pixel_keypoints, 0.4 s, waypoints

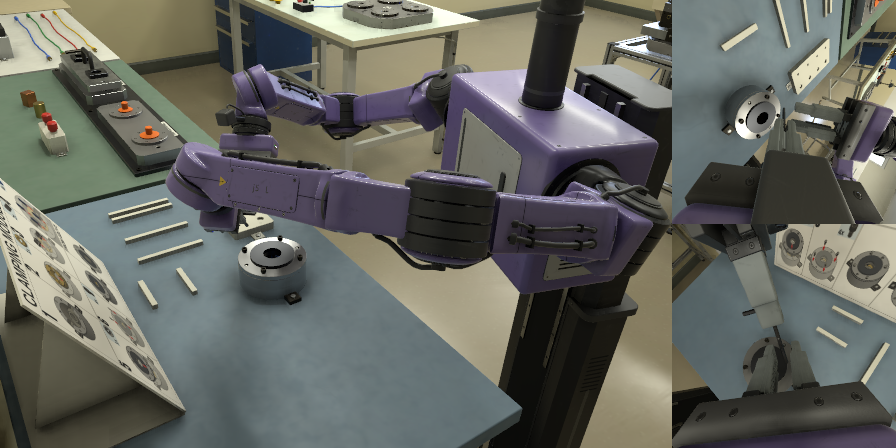R -161 -31 1042, -8 99 -13, -98 -6 17, 22. L -163 -16 989, 5 22 97, 8 -97 22, 4. Base. Camera 680, 2 -85 -53

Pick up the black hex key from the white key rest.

R368340534375439571360434585 L392436508405479501407495499 B500500500
